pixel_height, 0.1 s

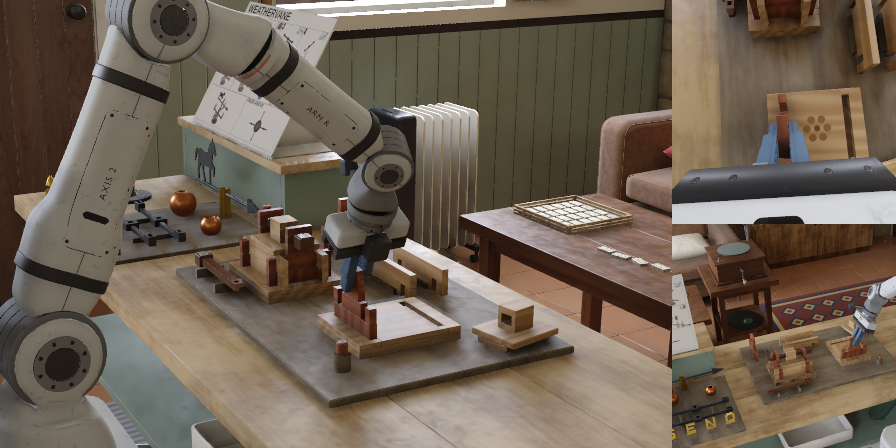R 25 542 1533, -17 90 39, 89 -3 46, 12. Camera 646, 0 29 96, 100 0 0

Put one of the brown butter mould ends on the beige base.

R354281102498501502488
